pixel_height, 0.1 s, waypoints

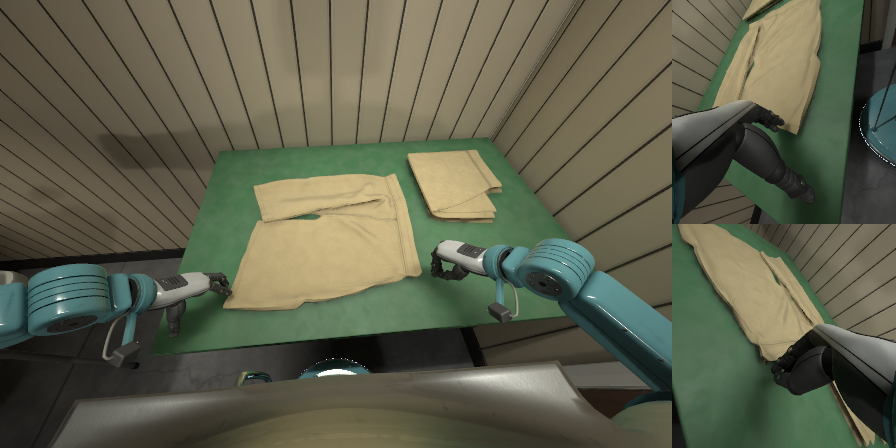R 243 496 213, 0 100 0, -57 0 82, 0, tips 13 42 122, 22 50 126, 3 50 125. L -287 499 131, -12 98 -17, -57 -21 -80, 96, tips 14 12 123, 22 -106 124, 4 -106 126. Base. Head -4 54. Camera 550, 0 81 58, 100 0 0

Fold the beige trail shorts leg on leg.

R438272053t501501500i500499499m501499500 L201308051t500500500i500500500m500499500 B559489510
